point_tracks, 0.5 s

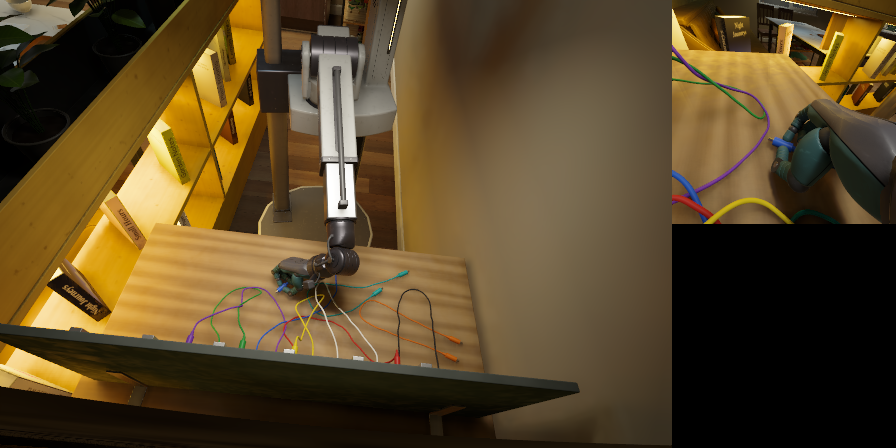R -154 186 954, -40 77 49, -73 -60 35, 0, tips 18 36 104, 19 57 103, 7 33 78, -8 29 71, -16 30 62. Base. Camera 899, 9 -58 -81
0: (295.4, 257.7, 0.895)
1: (283.2, 290.4, 0.950)
2: (278.5, 285.8, 0.957)
3: (0.018, 0.036, 0.104)
4: (0.019, 0.057, 0.103)
5: (0.007, 0.033, 0.078)
6: (-0.008, 0.029, 0.071)
7: (-0.016, 0.030, 0.062)
base: (0.000, 0.000, 0.000)

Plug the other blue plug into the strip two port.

0: (310.5, 236.2, 0.830)
1: (300.2, 274.7, 0.882)
2: (294.0, 270.9, 0.887)
3: (0.021, 0.053, 0.093)
4: (0.023, 0.042, 0.092)
5: (0.007, 0.032, 0.071)
6: (-0.008, 0.028, 0.065)
7: (-0.016, 0.030, 0.058)
